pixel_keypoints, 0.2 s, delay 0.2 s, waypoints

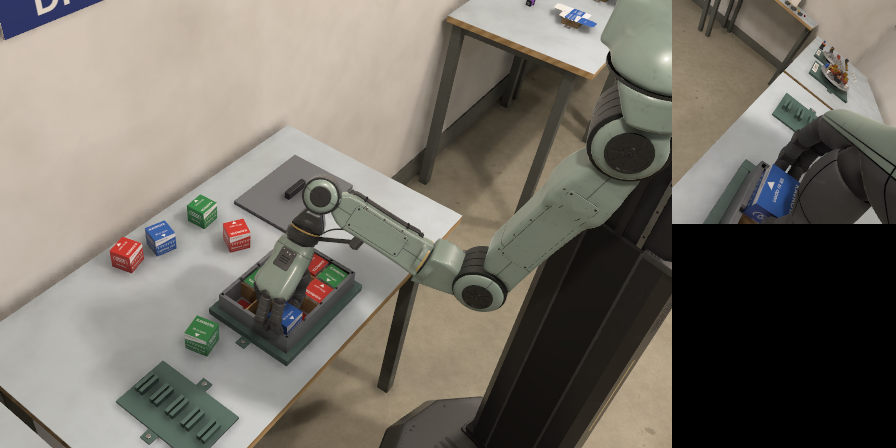R -104 182 1415, -9 72 68, -58 52 -63, 49, tips 19 19 149, 31 87 150, 9 87 150, -13 51 68. Base. Camera 1189, 9 -72 -69

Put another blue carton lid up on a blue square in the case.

R438566488451607494422648484t500492500i500513500m500513500r500499508 B500500500
